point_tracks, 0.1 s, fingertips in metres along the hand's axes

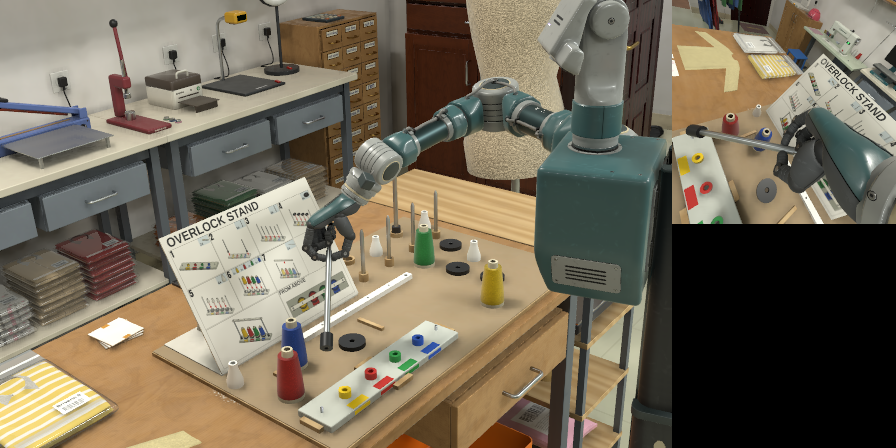R -16 76 1609, 4 99 17, -100 2 9, 2, tips 18 34 107, 20 56 108, 7 46 63, -10 43 56, -22 42 51. Base. Camera 941, -6 -91 -40
0: (324.4, 201.0, 1.589)
1: (332.5, 261.3, 1.608)
2: (321.4, 261.5, 1.610)
3 thumb: (0.018, 0.034, 0.107)
4 index: (0.020, 0.056, 0.108)
5 middle: (0.007, 0.046, 0.063)
6 ring: (-0.010, 0.043, 0.056)
7 little: (-0.022, 0.042, 0.051)
base: (0.000, 0.000, 0.000)

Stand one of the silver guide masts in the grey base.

0: (323.5, 198.2, 1.581)
1: (331.7, 258.6, 1.602)
2: (321.5, 258.9, 1.604)
3 thumb: (0.018, 0.042, 0.103)
4 index: (0.021, 0.049, 0.104)
5 middle: (0.007, 0.045, 0.062)
